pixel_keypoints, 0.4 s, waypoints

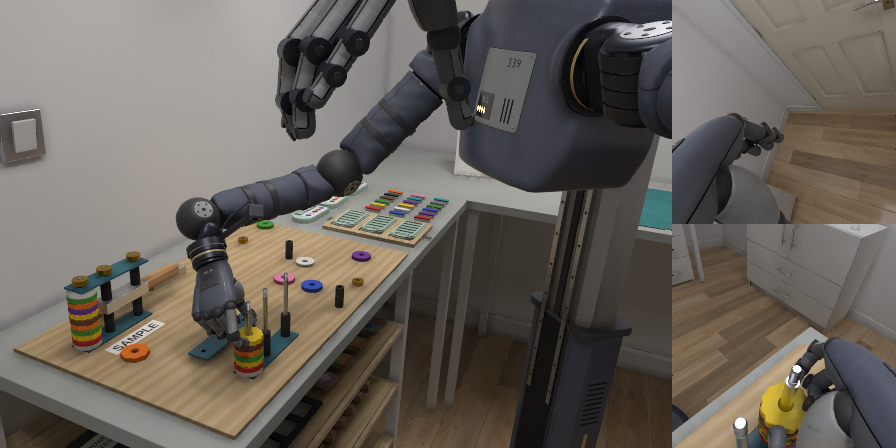R -139 187 927, 43 85 30, -2 34 -94, 26, tips 17 19 107, 16 75 107, 6 45 63, -10 42 56, -22 42 51. L 30 -73 377, -4 94 35, 95 -7 29, 96, tips 15 12 123, 21 -106 124, 4 -106 125, -13 -107 122, -28 -104 102. Camera 1423, 4 -94 -35

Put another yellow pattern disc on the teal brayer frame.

R378579500416660498412680503t500500500i501500500m500500500r500500500l501500500 L558091502620332503459336500
